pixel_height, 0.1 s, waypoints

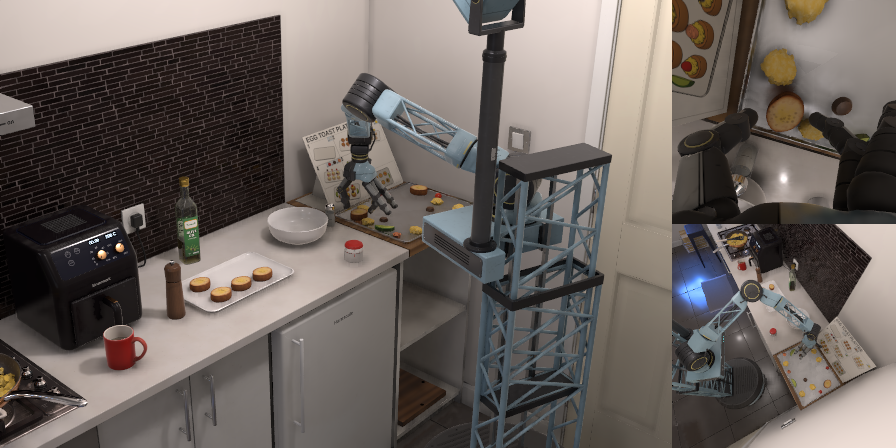R 85 1303 2982, 0 100 1, 91 1 -42, 70, tips 0 -48 176, 30 125 157, 0 45 178, -30 124 158. Camera 1354, 0 42 91, 100 0 0

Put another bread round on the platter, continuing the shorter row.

R358206047500500500501t500500500i500500500m500500500r500501500
